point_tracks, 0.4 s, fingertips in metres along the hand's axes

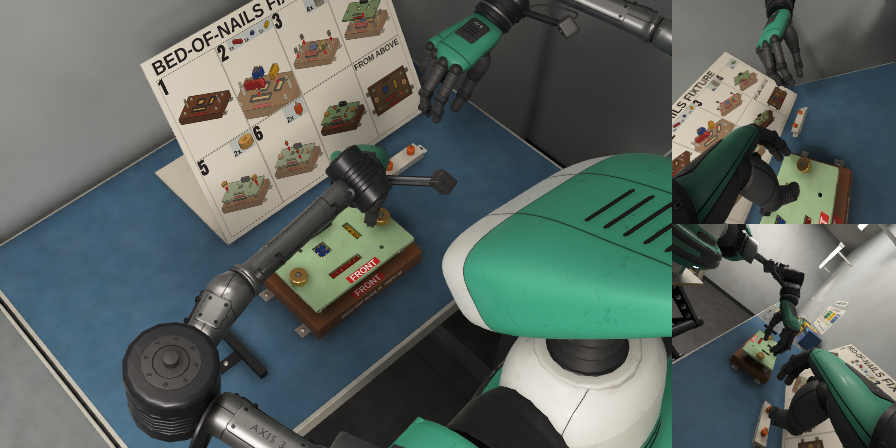R 161 -171 1401, -26 76 59, -70 27 -66, 38, tips 15 20 124, 24 73 126, 6 74 125, -10 40 66, -21 39 60. L 50 -29 1336, 1 56 83, -5 83 -56, 38, tips 15 -20 124, 24 -73 125, 6 -73 125, -10 -40 66, -21 -39 60. Camera 1156, -1 -61 -80
0: (472.7, 34.8, 1.330)
1: (456.5, 103.0, 1.420)
2: (431.9, 110.5, 1.382)
3 thumb: (0.015, 0.020, 0.124)
4 index: (0.024, 0.073, 0.126)
5 middle: (0.006, 0.074, 0.125)
6 ring: (-0.010, 0.040, 0.066)
7 little: (-0.021, 0.039, 0.060)
10: (372.1, 148.5, 1.236)
11: (370.0, 219.3, 1.319)
12: (371.2, 185.5, 1.352)
13 thumb: (0.015, -0.020, 0.124)
14 index: (0.024, -0.073, 0.125)
15 middle: (0.006, -0.073, 0.125)
16 ring: (-0.010, -0.040, 0.066)
17 little: (-0.021, -0.039, 0.060)

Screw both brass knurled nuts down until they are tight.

0: (472.8, 34.8, 1.330)
1: (456.6, 102.9, 1.420)
2: (431.8, 110.5, 1.381)
7 little: (-0.021, 0.039, 0.059)
10: (382.8, 152.3, 1.260)
11: (382.2, 221.8, 1.343)
12: (377.8, 188.6, 1.375)
13 thumb: (0.016, -0.020, 0.124)
17 little: (-0.021, -0.040, 0.059)
